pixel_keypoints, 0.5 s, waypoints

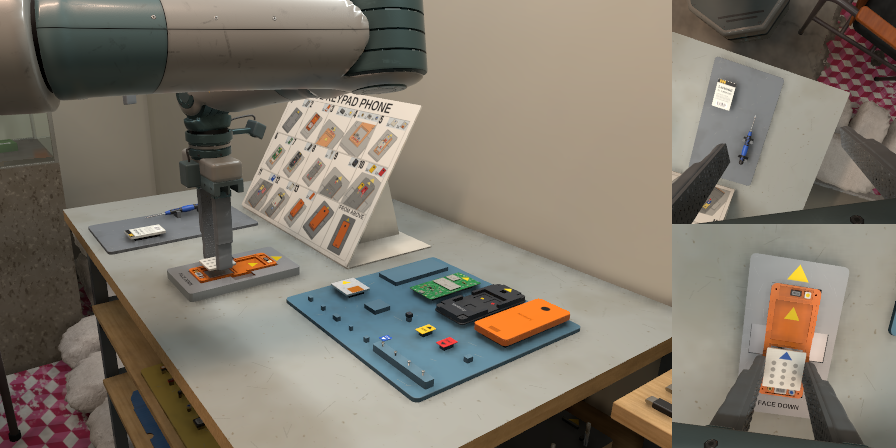R -190 51 944, 0 94 33, 55 28 -79, 43. L -455 -252 1157, -1 94 33, -87 -17 47, 128. Base. Camera 402, 0 -94 -33

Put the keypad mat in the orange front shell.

R377446502376544500390562504 L262212499244304500296311500 B500500500
